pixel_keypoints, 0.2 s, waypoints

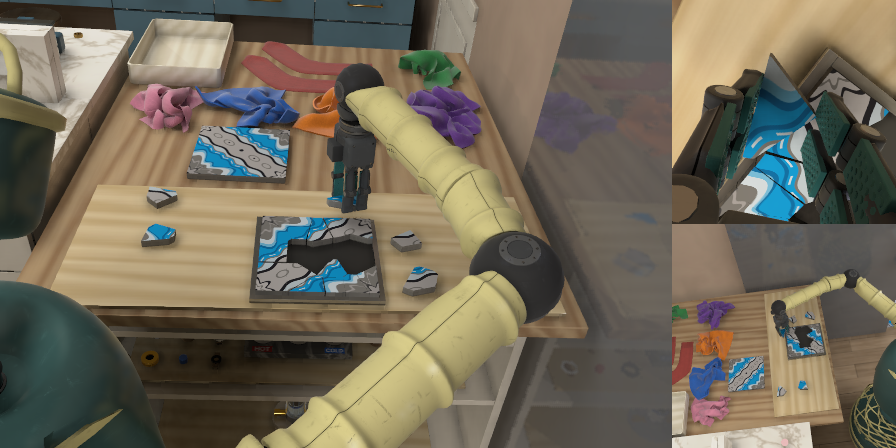R 27 -56 1271, -6 79 60, 36 58 -73, 40. Base. Camera 1615, 6 -79 -60

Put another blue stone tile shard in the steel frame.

R520387486515454486516477488 B500500500
